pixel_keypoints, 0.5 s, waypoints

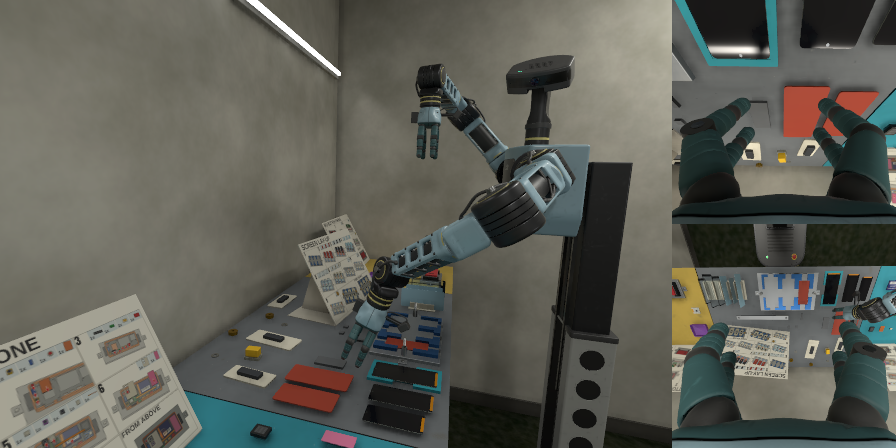R 274 -209 1091, -2 99 15, -31 13 -94, 112, tips 19 -66 131, 19 66 131, -19 66 131, -19 -66 131. L 52 311 905, -35 90 25, -31 14 -94, 70, tips 19 43 131, 19 -43 131, -19 -43 131, -19 43 131. Base. Camera 521, 2 -99 -15

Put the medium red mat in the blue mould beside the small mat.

R592333500 L502654386475739378490705398t500500500i500500500m500500500r500500500 B500500500
